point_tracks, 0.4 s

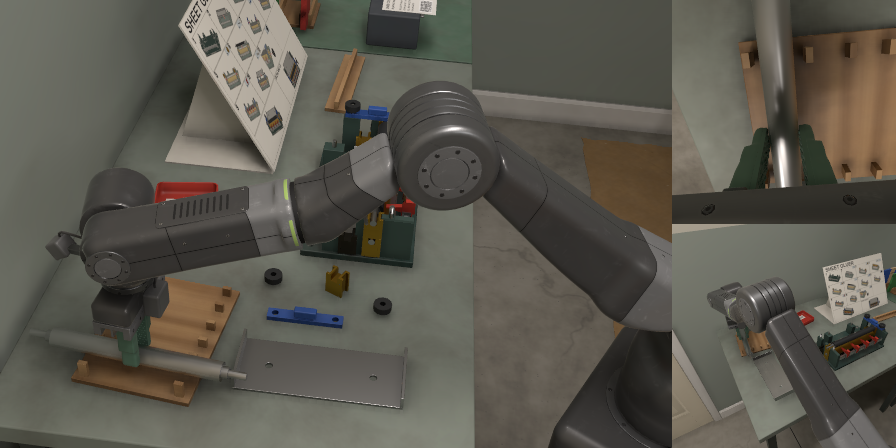R -255 157 1135, -5 78 63, 22 -61 76, 25. Base. Camera 901, 5 -78 -63
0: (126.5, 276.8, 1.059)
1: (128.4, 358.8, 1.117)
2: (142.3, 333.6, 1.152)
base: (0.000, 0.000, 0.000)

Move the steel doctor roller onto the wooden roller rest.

0: (127.9, 287.6, 1.071)
1: (133.8, 360.9, 1.139)
2: (139.9, 349.7, 1.154)
